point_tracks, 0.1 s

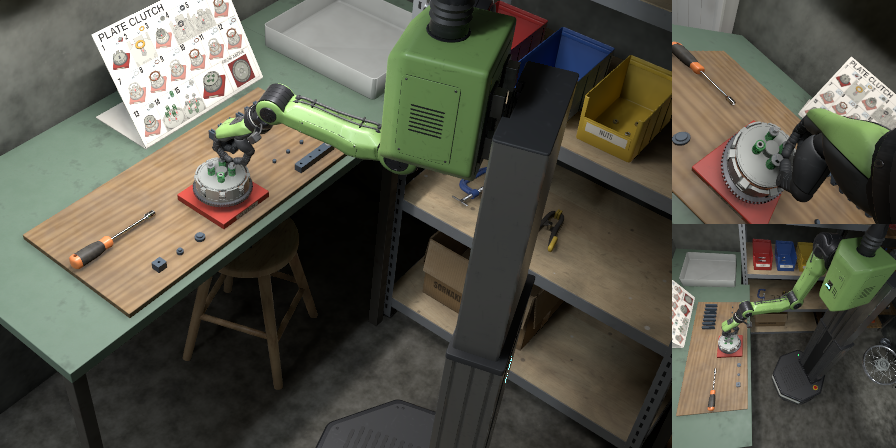R -233 -137 2099, -4 72 69, -88 -35 32, 0, tips 15 36 106, 19 53 107, 6 45 69, -10 41 62. Base. Camera 2317, 4 -73 -69
0: (229.9, 119.8, 2.016)
1: (235.6, 163.8, 2.096)
2: (228.2, 160.9, 2.102)
3: (0.015, 0.036, 0.106)
4: (0.019, 0.053, 0.107)
5: (0.006, 0.045, 0.069)
6: (-0.010, 0.041, 0.062)
base: (0.000, 0.000, 0.000)

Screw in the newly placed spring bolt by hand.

0: (229.5, 120.7, 2.016)
1: (236.2, 165.1, 2.095)
2: (227.1, 161.5, 2.102)
3: (0.020, 0.032, 0.106)
4: (0.018, 0.060, 0.108)
6: (-0.010, 0.041, 0.061)
